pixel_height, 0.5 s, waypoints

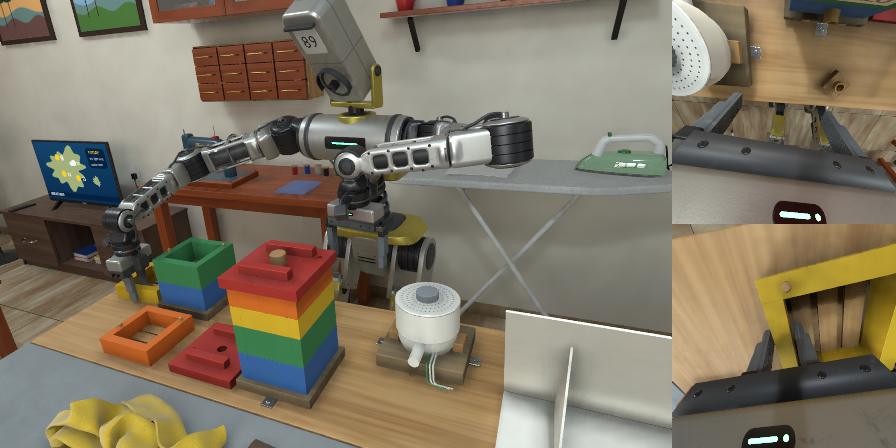R -569 585 1049, 0 100 0, 33 0 94, 29. L 16 435 880, 0 100 0, -84 0 54, 110. Base. Camera 607, -3 38 93, 100 7 0

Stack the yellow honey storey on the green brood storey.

R137286040500501500471 L357255172 B500500500
